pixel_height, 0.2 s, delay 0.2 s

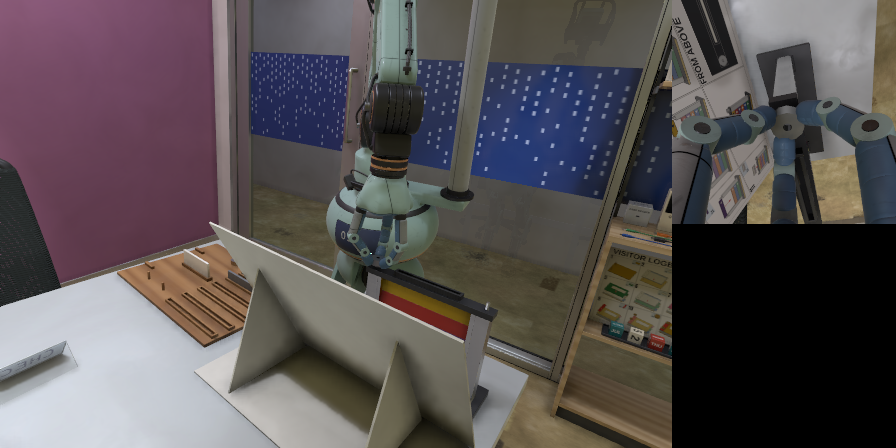R 94 291 642, 0 100 1, 99 0 16, 18, tips 0 -15 146, 18 8 146, -13 8 145. Base. Camera 491, 2 34 94, 100 -7 0

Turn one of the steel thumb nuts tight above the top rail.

R378256202500603501485t500520489i473488484m521487485 B500500500
